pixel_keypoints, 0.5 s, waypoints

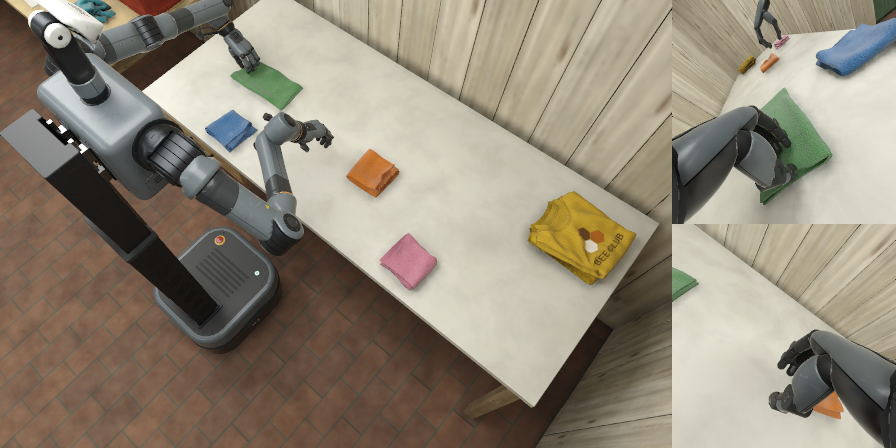R -73 -260 1608, 5 43 90, 78 -57 23, 36, tips 17 20 124, 26 73 125, 6 73 125, -15 74 121. L -341 -591 1867, 12 49 86, -76 -51 40, 25, tips 17 -27 123, 25 -68 124, 6 -69 124, -14 -68 121. Base. Camera 2230, -4 -44 -90

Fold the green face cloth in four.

R473345500471385501482373499t500500500i500500500m500500500r500500500 L401228499407264498413269500t500495501i500506500m500508500r500508500 B500500500
